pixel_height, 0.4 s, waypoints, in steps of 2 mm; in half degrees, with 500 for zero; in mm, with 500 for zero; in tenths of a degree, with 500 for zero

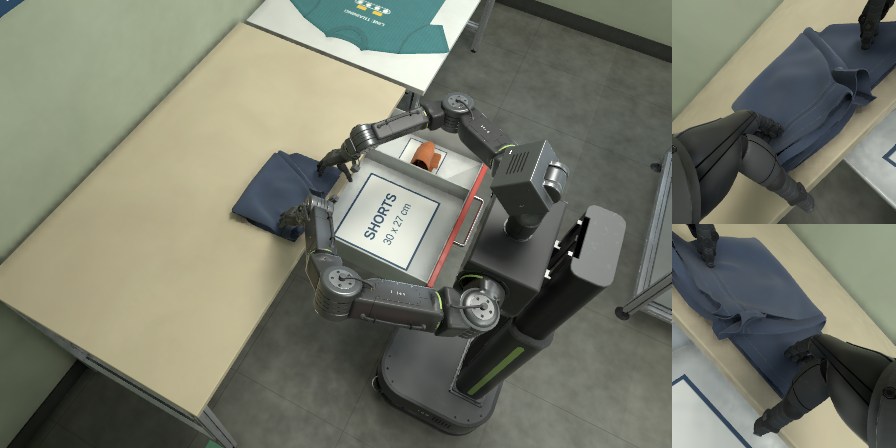R 60 1315 969, 11 99 -9, -95 13 29, 81, tips 13 -10 103, 18 89 104, 3 90 105, -11 90 102, -23 87 86. L -41 1310 777, 14 99 -4, 81 -14 -57, 81, tips 13 11 103, 18 -89 104, 3 -90 105, -11 -90 102, -23 -86 87. Base. Camera 2158, 4 86 52, 100 -5 0

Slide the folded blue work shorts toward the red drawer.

R345170421500500500500t500501500i500499500m499498500r500501499l500501499 L312219424500500500500t500500500i499500500m500501499r500501500l499499499 B500501500
